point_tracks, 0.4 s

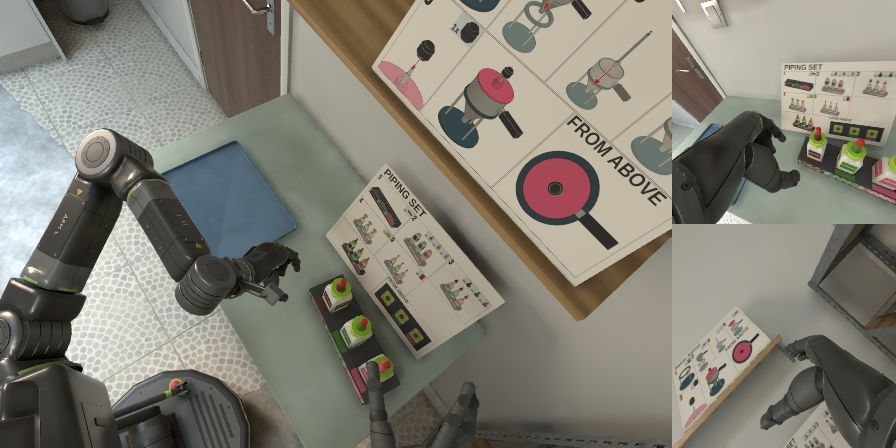R 103 194 496, 22 -91 35, 96 15 -22, 96, tips 15 -12 123, 21 106 124, 4 106 125, -13 107 122, -28 104 102. L -92 114 806, 30 54 78, -33 83 -45, 32, tips 15 -14 125, 15 -79 126, 6 -43 74, -10 -41 65, -22 -39 58. Base. Camera 1067, 13 -44 -89
0: (402.4, 492.1, 0.454)
1: (371.9, 369.9, 0.509)
2: (467.0, 392.0, 0.483)
3: (0.015, -0.012, 0.123)
4: (0.021, 0.106, 0.124)
5: (0.004, 0.106, 0.125)
6: (-0.013, 0.107, 0.122)
7: (-0.028, 0.104, 0.102)
10: (262.6, 250.7, 0.712)
11: (283.9, 291.8, 0.794)
12: (293.8, 268.6, 0.818)
13: (0.015, -0.014, 0.125)
14: (0.015, -0.079, 0.126)
15: (0.006, -0.043, 0.074)
16: (-0.010, -0.041, 0.065)
17: (-0.022, -0.039, 0.058)
base: (0.000, 0.000, 0.000)

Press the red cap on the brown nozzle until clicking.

0: (402.8, 491.6, 0.455)
1: (372.4, 369.5, 0.510)
2: (467.4, 391.7, 0.484)
10: (261.2, 250.8, 0.711)
11: (282.4, 292.2, 0.793)
12: (292.4, 269.0, 0.817)
13: (0.015, -0.015, 0.125)
15: (0.006, -0.043, 0.073)
16: (-0.010, -0.040, 0.065)
17: (-0.021, -0.039, 0.060)
